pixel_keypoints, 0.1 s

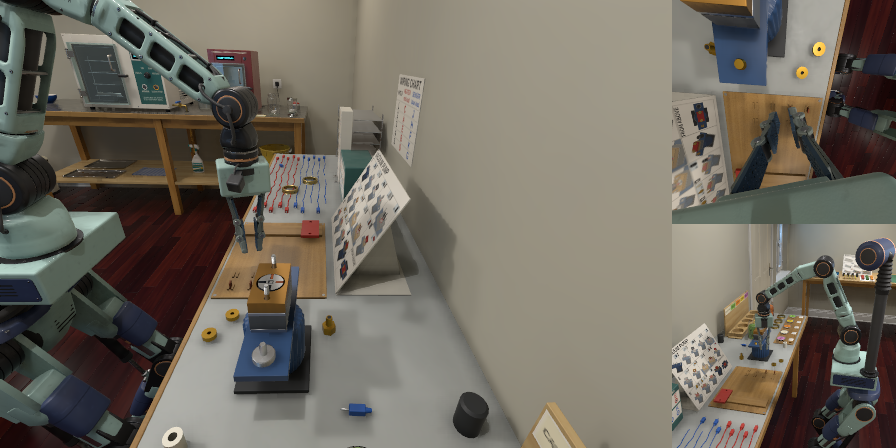R -188 39 682, -3 88 47, -93 15 -34, 19. Base. Camera 514, 3 -88 -47

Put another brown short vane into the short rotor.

R407473562421542551404544563 B500500500
